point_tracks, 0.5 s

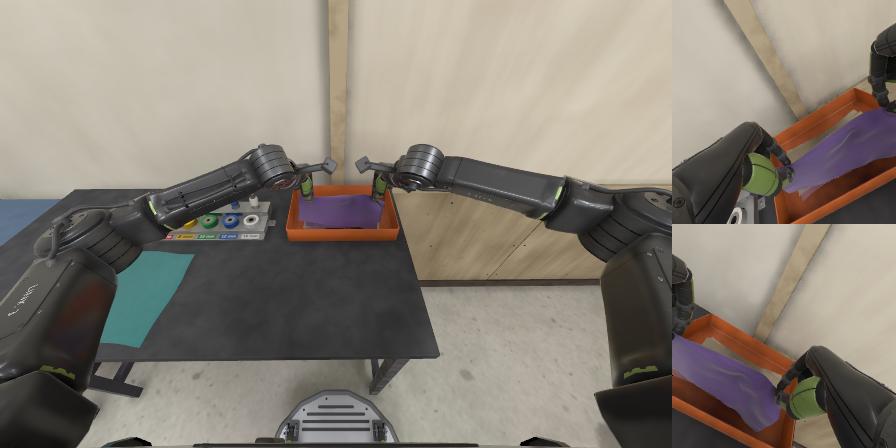R 110 -80 626, -15 57 81, -1 -82 58, 0, tips 15 41 123, 16 55 124, 6 45 63, -10 43 56, -22 42 51. L -72 -76 624, 15 58 80, -1 81 -58, 0, tips 16 -39 123, 17 -53 124, 7 -45 63, -10 -43 56, -22 -42 51. Base. Head 0 46. Camera 1395, 0 -69 -72
0: (389.2, 160.1, 0.529)
1: (374.7, 197.0, 0.620)
2: (373.8, 191.7, 0.632)
3: (0.015, 0.041, 0.123)
4: (0.016, 0.055, 0.124)
5: (0.006, 0.045, 0.063)
6: (-0.010, 0.043, 0.056)
7: (-0.022, 0.042, 0.051)
10: (297.1, 161.2, 0.528)
11: (309.0, 198.3, 0.618)
12: (309.5, 193.0, 0.630)
13: (0.016, -0.039, 0.123)
14: (0.017, -0.053, 0.124)
15: (0.007, -0.045, 0.063)
16: (-0.010, -0.043, 0.056)
17: (-0.022, -0.042, 0.051)
base: (0.000, 0.000, 0.000)
head: (-0.001, 0.801)

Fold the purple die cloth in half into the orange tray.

3: (0.016, 0.048, 0.121)
4: (0.018, 0.047, 0.122)
5: (0.006, 0.044, 0.063)
7: (-0.021, 0.041, 0.051)
10: (297.1, 161.0, 0.527)
11: (309.0, 198.1, 0.618)
12: (309.5, 192.8, 0.630)
13: (0.016, -0.045, 0.121)
14: (0.018, -0.049, 0.121)
